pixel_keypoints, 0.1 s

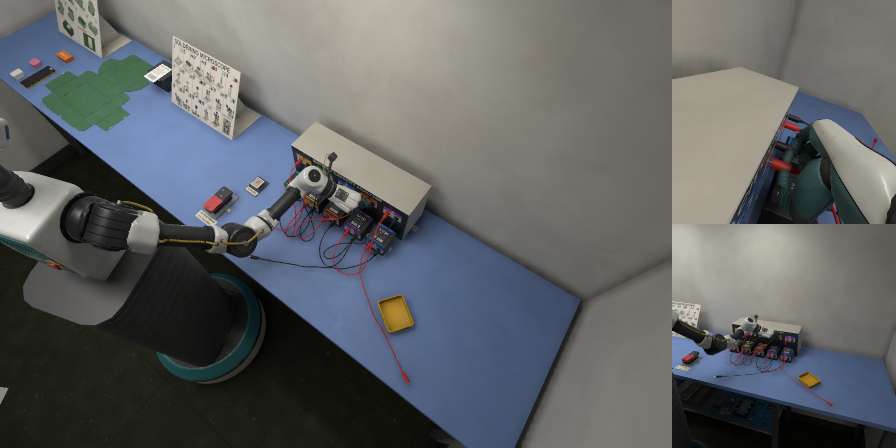R 92 -70 1279, 47 28 84, 75 37 -55, 0, tips 17 36 105, 18 57 108, 6 45 63, -10 43 56, -22 42 51. Base. Camera 1207, -3 -49 -87

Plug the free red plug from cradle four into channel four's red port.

R511448502523464502528467502t505522486i505478484m500500500r500500500l501500500 B500500500
